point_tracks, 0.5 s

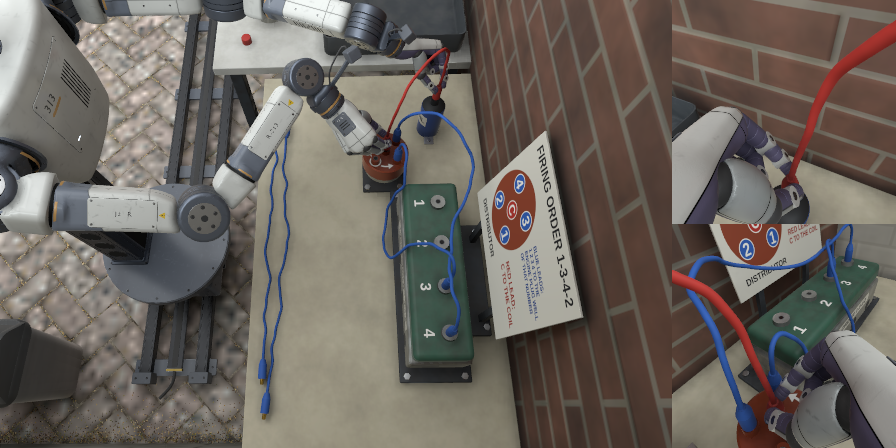R 104 -183 991, 62 7 78, 35 87 -35, 1, tips 16 34 124, 16 57 125, 6 44 69, -10 40 61, -21 40 55. L 228 -310 1036, 43 72 55, -76 61 -21, 0, tips 16 -35 124, 18 -57 125, 7 -43 68, -10 -40 60, -21 -39 54. Base. Camera 1031, -3 -36 -93
0: (350.4, 124.6, 0.897)
1: (381.8, 133.7, 0.995)
2: (385.6, 141.6, 0.987)
3: (0.016, 0.034, 0.124)
4: (0.016, 0.057, 0.125)
5: (0.006, 0.044, 0.069)
6: (-0.010, 0.040, 0.061)
7: (-0.021, 0.040, 0.055)
10: (419.5, 33.6, 0.970)
11: (433.7, 86.7, 1.034)
12: (440.3, 81.7, 1.038)
13: (0.016, -0.035, 0.124)
14: (0.018, -0.057, 0.125)
15: (0.007, -0.043, 0.068)
16: (-0.010, -0.040, 0.060)
17: (-0.021, -0.039, 0.054)
base: (0.000, 0.000, 0.000)

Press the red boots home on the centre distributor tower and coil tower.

0: (352.1, 127.6, 0.909)
1: (382.5, 136.7, 1.007)
2: (386.2, 144.2, 1.000)
3: (0.018, 0.064, 0.111)
4: (0.021, 0.030, 0.111)
5: (0.006, 0.044, 0.064)
6: (-0.010, 0.041, 0.057)
7: (-0.021, 0.040, 0.052)
10: (419.9, 38.8, 0.985)
11: (433.6, 90.8, 1.049)
12: (440.0, 85.9, 1.054)
13: (0.019, -0.063, 0.111)
14: (0.022, -0.028, 0.110)
15: (0.007, -0.045, 0.063)
16: (-0.010, -0.041, 0.057)
17: (-0.021, -0.041, 0.052)
